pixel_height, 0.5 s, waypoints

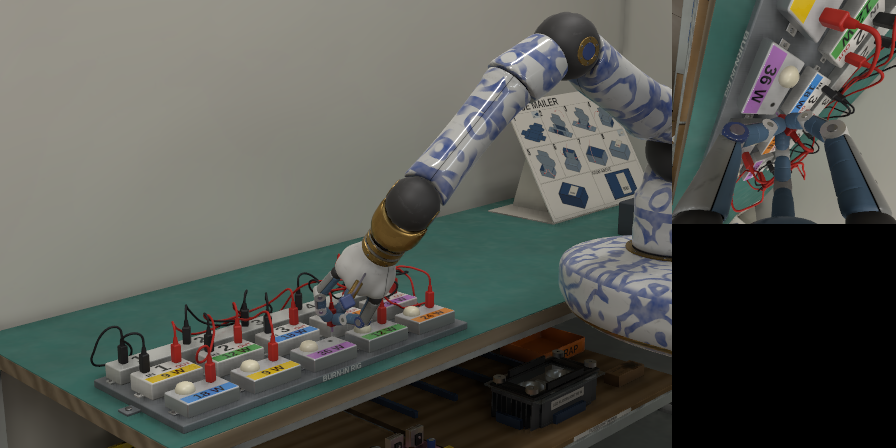R -10 520 1522, -43 78 46, -53 -63 57, 3, tips 0 -6 144, 11 3 145, -10 3 145. Base. Camera 599, 0 24 97, 100 2 0

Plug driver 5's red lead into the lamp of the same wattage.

R333325061501500499509t500503499i471493479m530493478 B500500500
